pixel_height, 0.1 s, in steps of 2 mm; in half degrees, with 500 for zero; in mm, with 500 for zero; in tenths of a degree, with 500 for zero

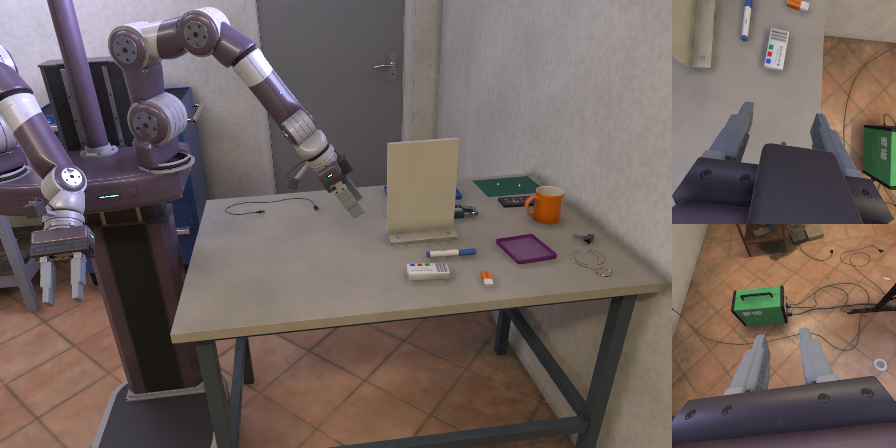R -499 496 738, 17 65 -74, -97 0 -22, 36. L 26 498 1084, 54 84 0, 0 0 -100, 70. Base. Camera 1522, -2 45 89, 100 4 0

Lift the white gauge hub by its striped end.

R062295513 L354203513 B507501500
